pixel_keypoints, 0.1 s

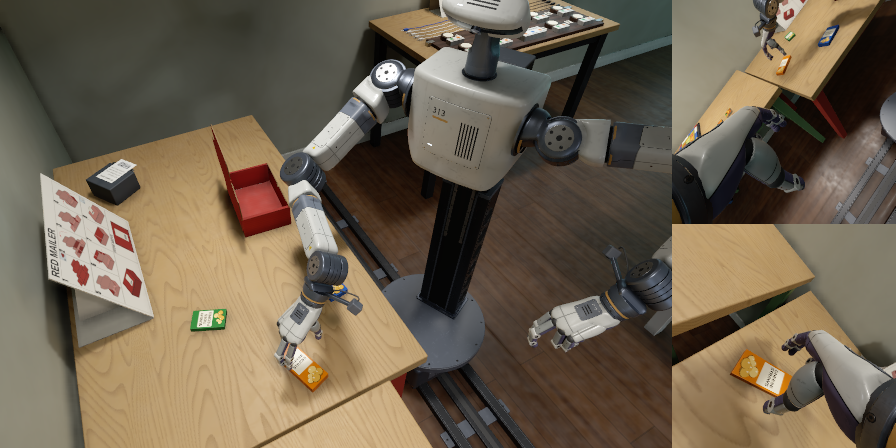R -79 295 1060, 1 71 71, -70 51 -50, 85, tips 15 -3 125, 24 97 125, 6 97 125, -10 40 66, -22 39 60. L 464 239 943, 0 71 70, 100 -4 3, 85, tips 15 4 124, 24 -97 125, 7 -97 125, -10 -41 66, -22 -39 59. Base. Camera 1041, -1 -71 -71

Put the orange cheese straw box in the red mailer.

R461652511479672509449714512t500504500i500495500m500495500r500501499l500500500 L739618500745666500693669500t500500500i500501501m500500500r500500500l500500500 B500500500
